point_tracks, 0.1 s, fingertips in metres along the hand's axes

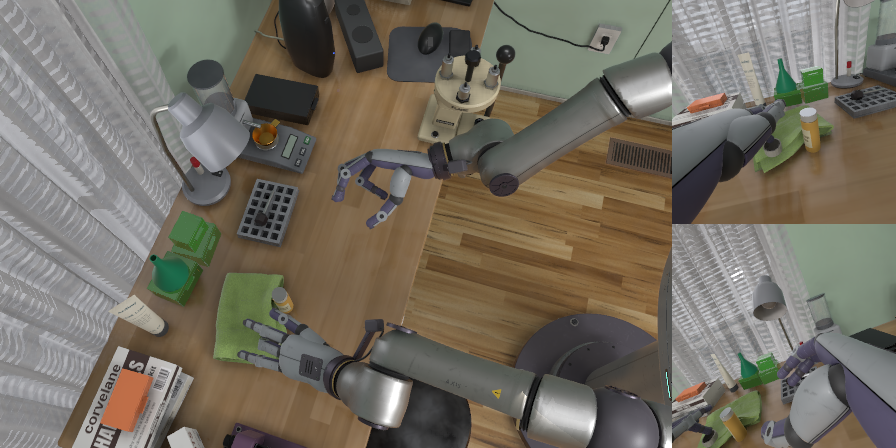R 36 -30 974, -58 78 22, -77 -62 17, 57, tips 16 15 137, 26 89 138, 5 88 138, -11 30 89. L -49 205 994, 1 0 100, 99 15 -1, 13, tips 61 -114 82, 33 -159 105, 6 -128 136, -22 -160 106. Camera 1025, -7 -40 -91
0: (397.5, 150.4, 0.948)
1: (372.9, 219.8, 0.968)
2: (338.7, 192.5, 0.981)
3 thumb: (0.016, 0.015, 0.137)
4 index: (0.026, 0.089, 0.138)
5 middle: (0.005, 0.088, 0.138)
6 ring: (-0.011, 0.030, 0.089)
10: (302.6, 354.1, 0.874)
11: (316.6, 339.6, 0.994)
12: (298.3, 336.7, 0.994)
13 thumb: (0.061, -0.114, 0.082)
14 index: (0.033, -0.159, 0.105)
15 middle: (0.006, -0.128, 0.136)
16 ring: (-0.022, -0.160, 0.106)

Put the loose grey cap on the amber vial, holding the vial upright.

0: (397.6, 150.4, 0.948)
1: (373.0, 219.8, 0.968)
2: (338.7, 192.5, 0.981)
3 thumb: (0.017, 0.015, 0.137)
4 index: (0.026, 0.088, 0.138)
5 middle: (0.005, 0.089, 0.138)
6 ring: (-0.011, 0.030, 0.088)
10: (306.7, 355.9, 0.879)
11: (320.1, 341.2, 0.999)
12: (302.0, 338.4, 0.999)
14 index: (0.034, -0.158, 0.106)
15 middle: (0.005, -0.128, 0.136)
16 ring: (-0.022, -0.161, 0.105)
